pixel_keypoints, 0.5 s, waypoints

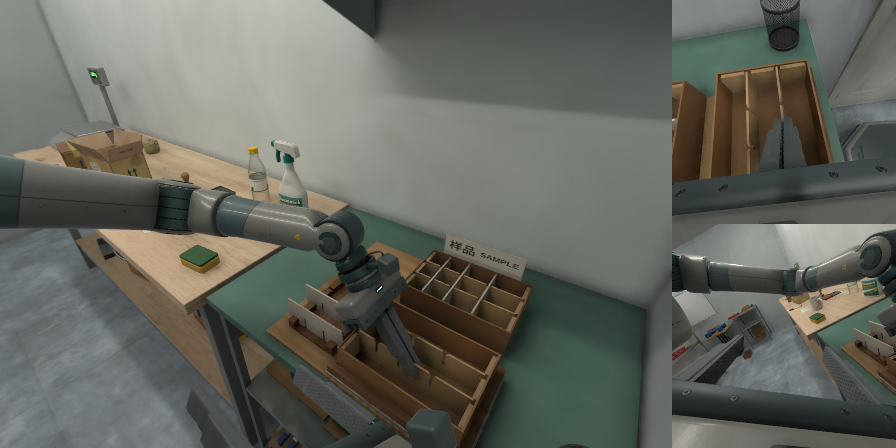R -86 184 368, -71 -22 67, 65 18 74, 128. L 130 244 567, 48 87 7, -65 41 -64, 2. Camera 573, -4 -86 -51

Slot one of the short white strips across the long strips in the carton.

R499853503360766503470728502 L541622501569721492579699509
